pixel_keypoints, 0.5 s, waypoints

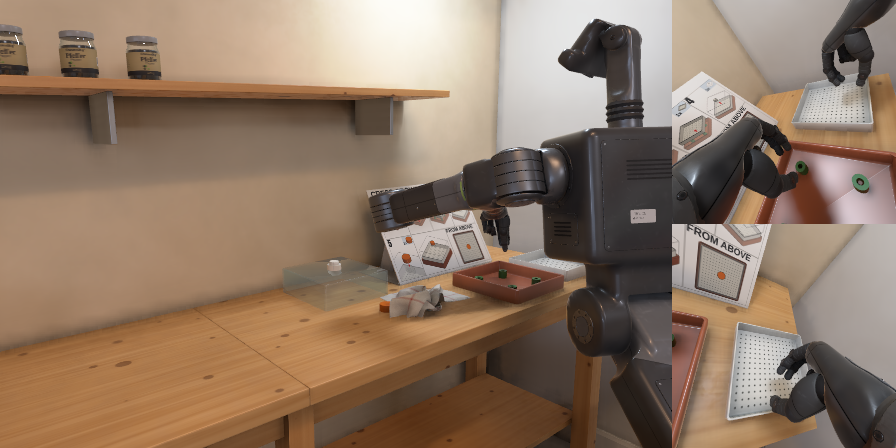R 694 49 1564, -1 99 12, -11 -12 99, 32, tips 15 24 125, 24 71 125, 6 70 125, -10 41 66, -21 39 60. L 486 57 1512, 21 94 26, -24 30 -92, 32, tips 15 -23 125, 24 -70 125, 7 -71 125, -10 -41 66, -22 -39 59. Base. Camera 1156, -2 -98 -18

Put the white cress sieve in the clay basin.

R747477536764534524746536523t500500500i500499500m500500500r500499499l499500500 L674476560679533573670525565t500499500i500500500m500499500r500500500l500500500 B500500500
